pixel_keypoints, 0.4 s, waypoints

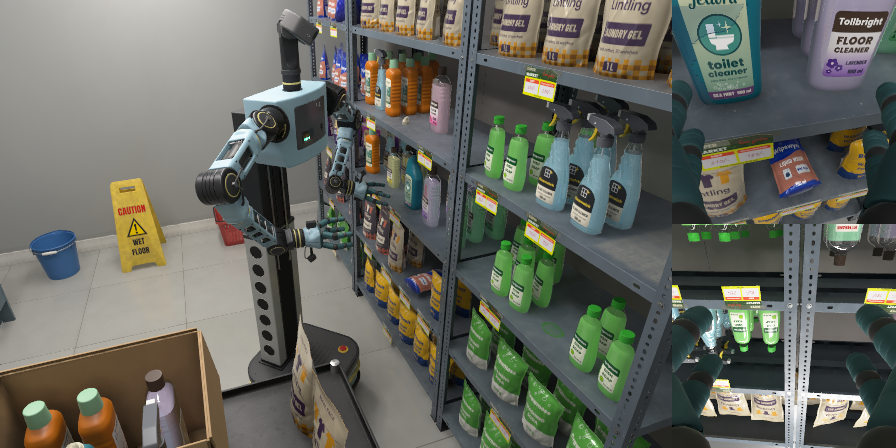R 29 25 1491, 97 -14 18, -22 -44 87, 90, tips 19 -53 131, 19 53 131, -19 53 131, -19 -53 131. L 204 -127 2006, 97 18 16, 7 43 -90, 112, tips 19 66 131, 19 -66 131, -19 -66 131, -19 66 131. Camera 1772, -4 -89 -46

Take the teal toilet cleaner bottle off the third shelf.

R471518500512523497504498503t500500500i500500500m500500500r500500500 L526450517558451525546435520i500500500m500500500r500500500
